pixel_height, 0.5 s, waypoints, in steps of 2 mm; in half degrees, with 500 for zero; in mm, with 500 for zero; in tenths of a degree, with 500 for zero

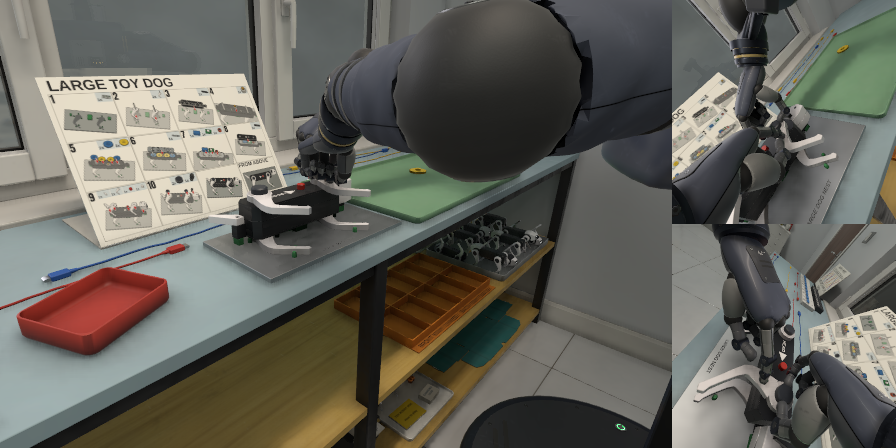R -25 213 775, -1 100 0, -84 0 -54, 11, tips 17 29 106, 19 66 107, 6 45 63, -10 42 56, -22 41 52. L -2 217 674, -4 99 15, 29 15 -94, 0, tips 33 -78 94, 30 -112 120, 6 -40 64, -10 -38 59, -22 -37 55. Base. Camera 1024, 1 37 93, 100 -2 0

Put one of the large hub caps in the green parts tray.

R320170411500500500489t503517492i501485493m500500500r500500500l500501499 L331200399498500500500t500500501i498504502m500500501r500500500l500499500 B500500499
